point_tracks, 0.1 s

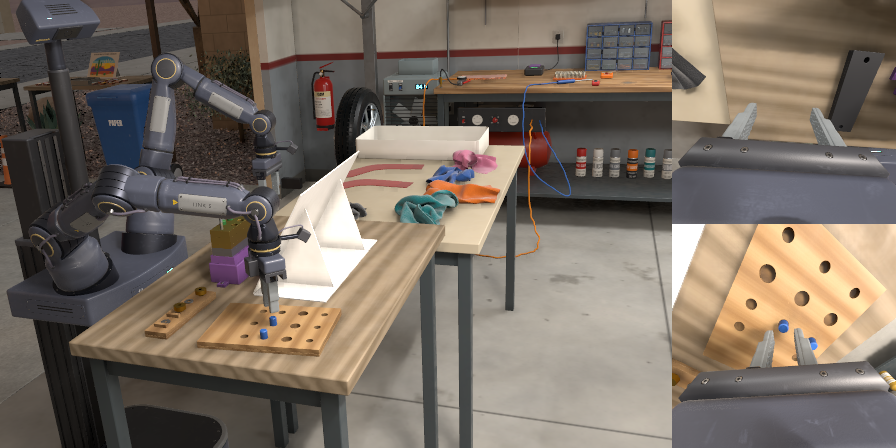R -141 173 1533, 6 94 33, 42 27 -87, 27. L -201 -90 2163, 7 94 33, -34 33 -88, 74. Base. Camera 723, -6 -94 -33
0: (264.7, 251.2, 1.494)
1: (266.4, 298.7, 1.553)
2: (273.8, 306.7, 1.512)
10: (265.4, 155.5, 2.124)
11: (262.6, 198.3, 2.122)
12: (275.6, 189.3, 2.205)
base: (0.000, 0.000, 0.000)

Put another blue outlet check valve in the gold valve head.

0: (265.1, 256.6, 1.498)
1: (266.9, 303.8, 1.558)
2: (274.2, 311.9, 1.517)
10: (265.4, 155.5, 2.124)
11: (262.7, 198.3, 2.122)
12: (275.7, 189.3, 2.205)
